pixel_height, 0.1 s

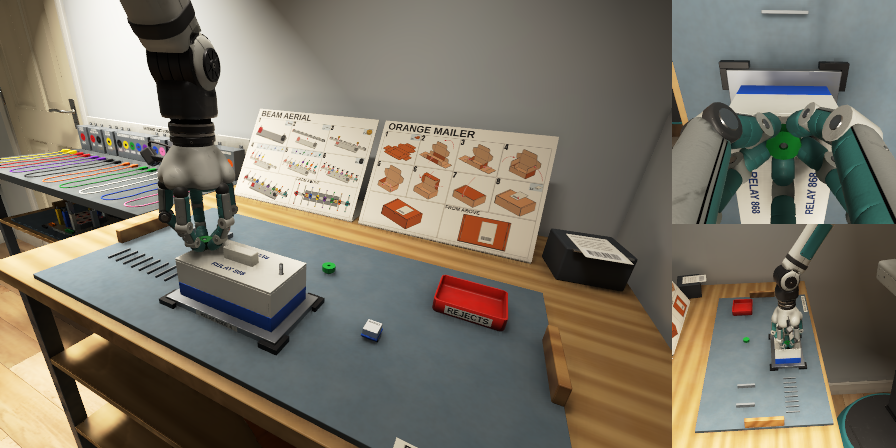R -198 231 472, 0 100 0, 98 0 18, 19, tips 0 -17 146, 17 -6 147, 10 14 146, -11 14 147, -17 -5 146. Base. Camera 338, 2 38 92, 100 -5 0

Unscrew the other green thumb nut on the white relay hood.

R204237108500449500485t500513493i481506488m489485490r514483488l518506490 B500500500
